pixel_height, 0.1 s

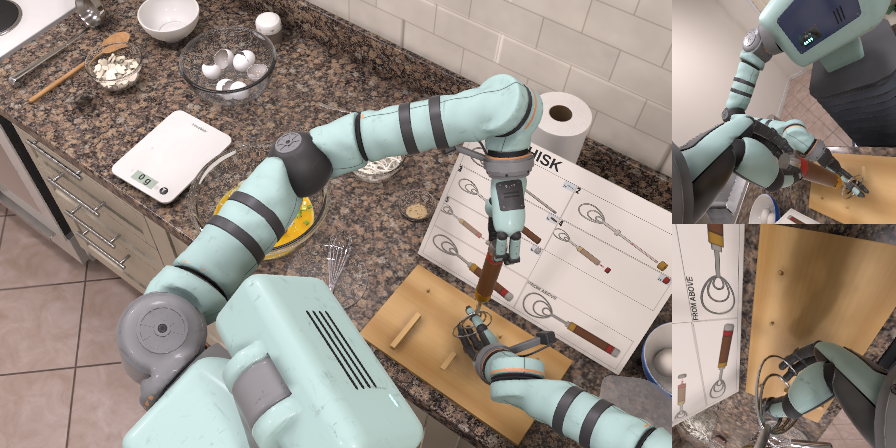R 200 1114 586, -31 12 94, 4 99 -11, 41, tips 15 14 105, 19 72 106, 4 64 107. L 208 866 575, 1 100 0, -14 0 99, 19, tips 13 -24 104, 18 -55 105, 3 -55 105. Base. Camera 1197, -2 81 58, 100 2 0

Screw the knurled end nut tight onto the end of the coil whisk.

R467321084500500500485t500517498i499489500m501491498 L494245331500500500485t500493499i500505499m500504499 B500500500
